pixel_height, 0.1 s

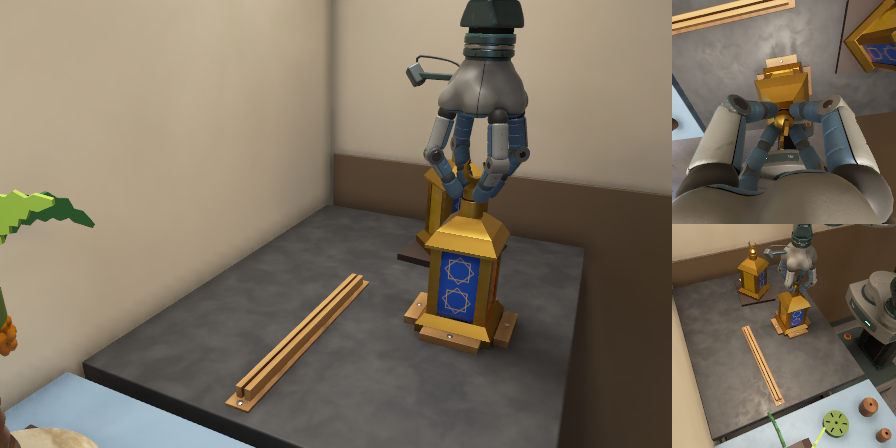R 182 206 673, -1 100 -1, 99 1 16, 27, tips 0 -24 157, 24 0 157, 0 23 157, -23 0 156. Base. Camera 414, 0 36 93, 100 -1 0

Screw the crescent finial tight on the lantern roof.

R473184208501446500501t500500500i500500500m500502500r500500501 B500500500
